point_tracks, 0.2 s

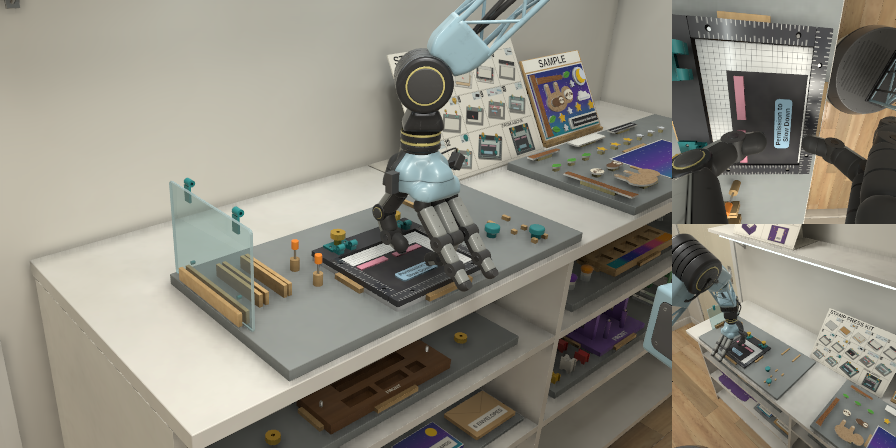R 126 50 1129, 1 92 39, 65 29 -70, 42, tips 0 -33 159, 30 122 160, 0 32 160, -30 123 159. Base. Camera 1439, 3 -90 -43
0: (417.7, 183.1, 1.082)
1: (400.8, 248.6, 1.151)
2: (429.3, 261.2, 1.107)
3: (0.000, -0.033, 0.159)
4: (0.030, 0.122, 0.160)
5: (0.000, 0.032, 0.160)
6: (-0.030, 0.123, 0.159)
base: (0.000, 0.000, 0.000)

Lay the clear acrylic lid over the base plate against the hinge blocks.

0: (405.1, 173.6, 1.073)
1: (385.1, 238.7, 1.148)
2: (422.2, 254.6, 1.091)
3: (0.000, -0.045, 0.172)
4: (0.030, 0.125, 0.156)
5: (0.000, 0.041, 0.172)
6: (-0.030, 0.125, 0.156)
